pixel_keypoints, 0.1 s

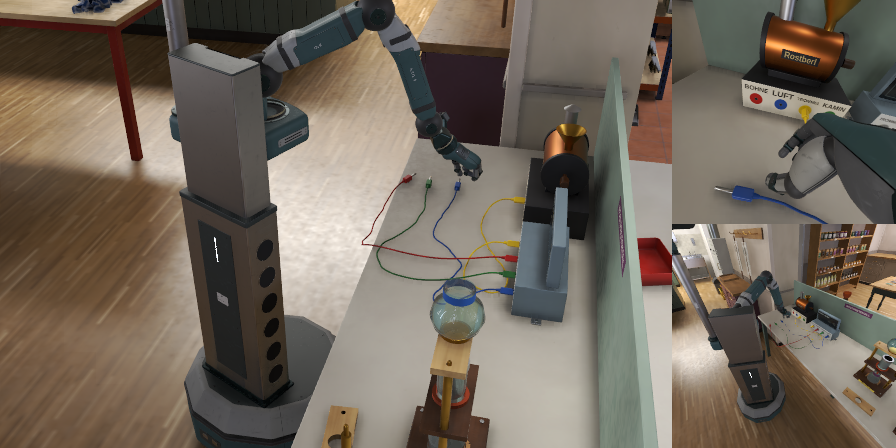R 390 -145 2260, 12 51 85, 87 36 -35, 16, tips 15 25 124, 15 68 125, 7 43 74. Base. Camera 1970, -2 -84 -54

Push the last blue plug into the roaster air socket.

R625388509620425506629428508t500500500i500500500m500500500 B500500500
